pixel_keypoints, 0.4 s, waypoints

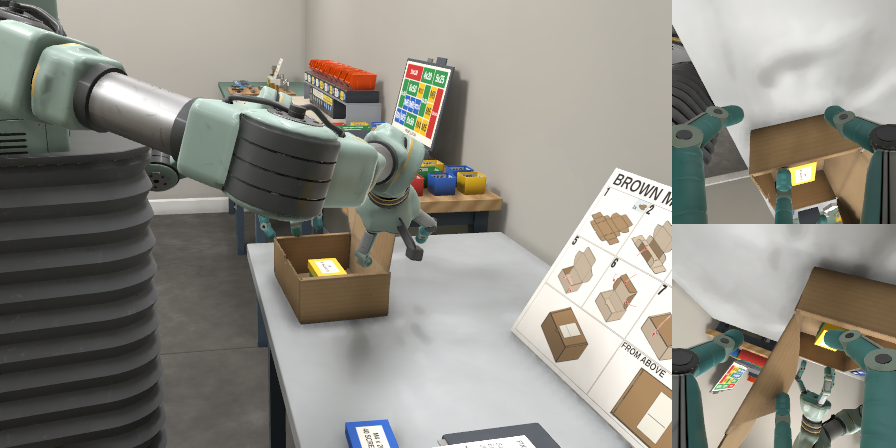R 82 16 1099, 5 42 91, -99 -8 10, 92, tips 0 -54 147, 47 27 147, -48 25 146. L -82 8 1349, 19 98 5, 80 -19 57, 93, tips 0 54 146, 47 -27 147, -47 -27 147. Base. Camera 478, 2 -96 -29

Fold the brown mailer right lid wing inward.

R547473411587535414515536417t500500500i500500500m501501501 L446424499478505500437520506t500500500i500500500m513503501 B500500500
